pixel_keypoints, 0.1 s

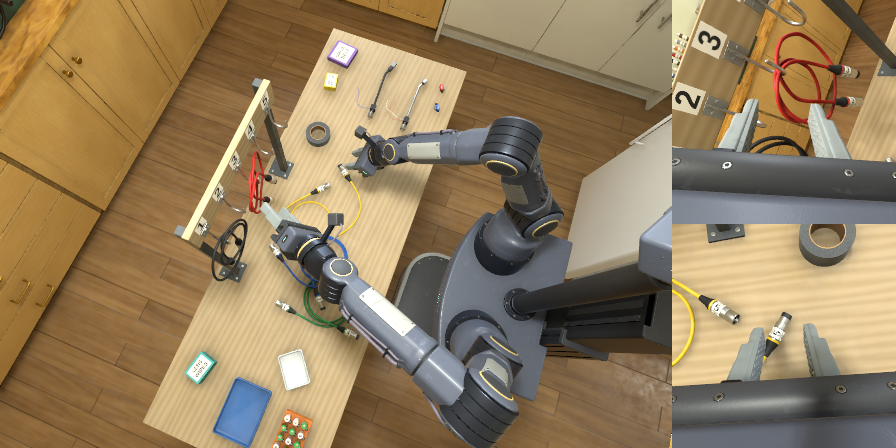R 50 -191 1226, -51 -2 86, 45 -86 25, 36. L -131 -27 890, -60 -60 52, 56 15 82, 48. Base. Camera 1222, -1 -28 -96

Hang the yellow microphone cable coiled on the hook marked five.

R539396500 L483542493460493494440485494 B500500500
